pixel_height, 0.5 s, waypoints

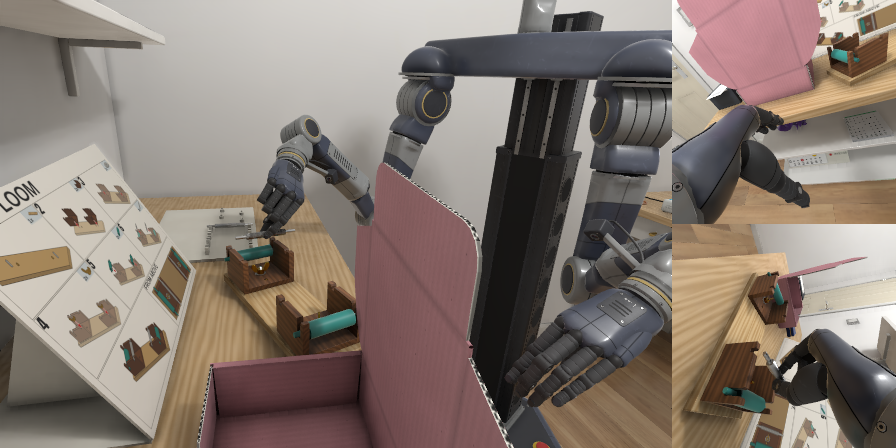R -120 276 710, -51 79 -34, 40 -14 -91, 1, tips 15 36 125, 16 59 125, 7 45 64, -10 42 56, -22 41 52. L 273 343 415, -34 93 10, 82 25 51, 96, tips 15 12 123, 21 -106 124, 4 -106 125, -13 -107 122, -28 -104 102. Base. Camera 391, 1 34 94, 100 -3 0

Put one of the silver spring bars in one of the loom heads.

R297258112492489496499t501508498i501493498m500500500r500500500l500500500 L543372048500500500500 B500500500
